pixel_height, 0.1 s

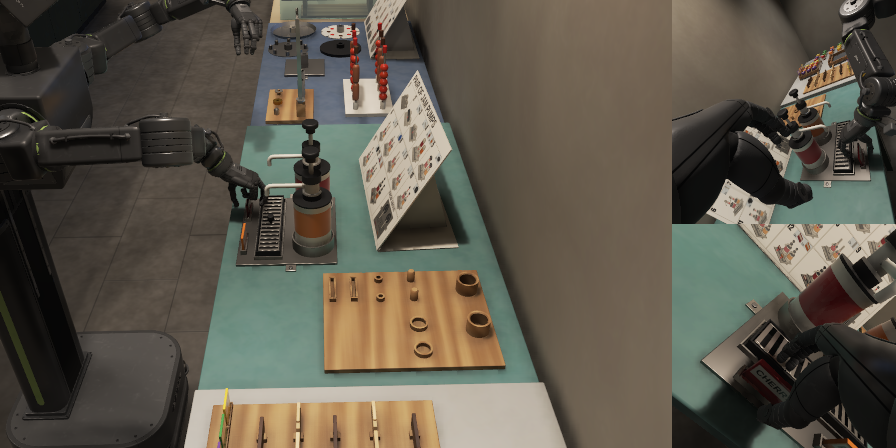R -221 913 1366, 4 100 -1, 100 -4 9, 49, tips 13 9 104, 20 70 105, 6 70 105, -9 34 52, -19 33 48. L -236 622 1614, 1 92 -39, -53 34 78, 54, tips 13 -6 105, 20 -73 105, 6 -73 105, -8 -34 55, -18 -33 50. Base. Camera 957, 0 58 81, 100 1 0

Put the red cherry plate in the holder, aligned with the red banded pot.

R248201044500500500502t500500500i500501500m500501500r500500502l500500502 L243049335500500500501t500500500i500500500m500500500r500500500l500500500 B500500500
